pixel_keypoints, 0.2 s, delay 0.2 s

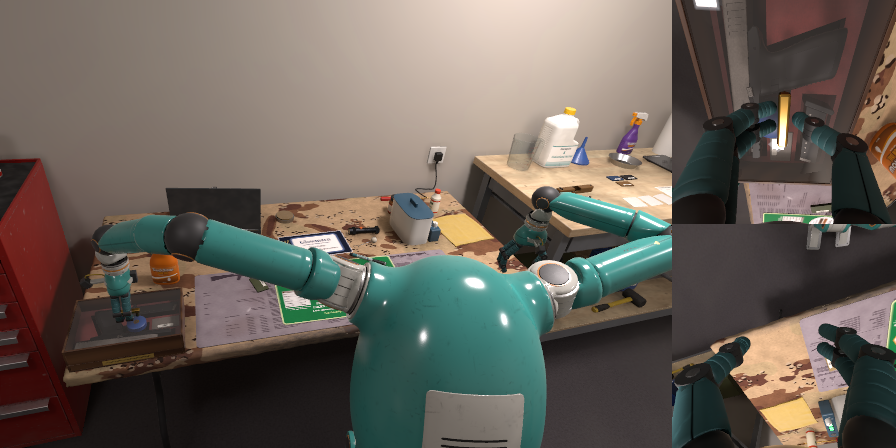R 550 129 1280, -9 84 54, -100 -6 -6, 76, tips 0 -47 146, 12 46 147, -12 46 147. L -552 232 1119, -10 84 54, -29 -54 79, 17, tips 0 18 144, 12 -16 146, -12 -16 146. Base. Camera 943, 9 -83 -54

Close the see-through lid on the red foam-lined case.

R693513500696563500664561500t500500500i500499501m500500500 L282570491291613496290633486t500507501i500493500m500492500 B500500500
